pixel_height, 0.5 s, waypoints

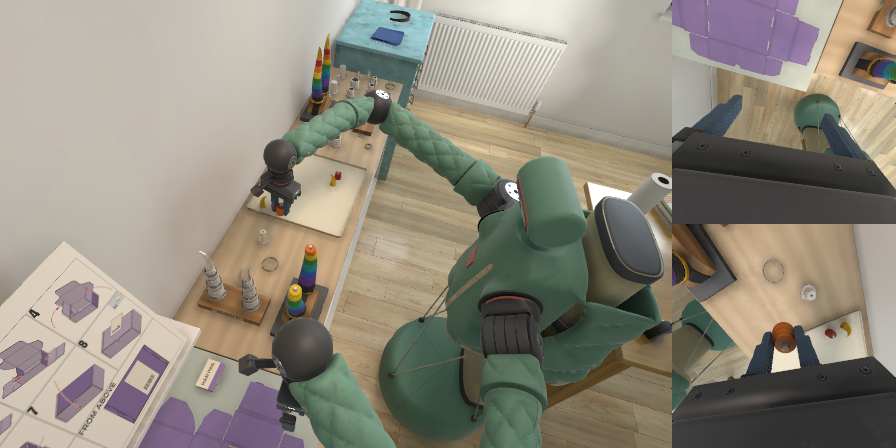R -79 891 783, 0 100 0, -86 0 51, 29. L 7 753 213, 0 100 0, 23 0 97, 110. Base. Camera 1102, 8 77 63, 100 -10 0

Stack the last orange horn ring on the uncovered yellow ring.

R289246274500501500471 L298391348 B500500500
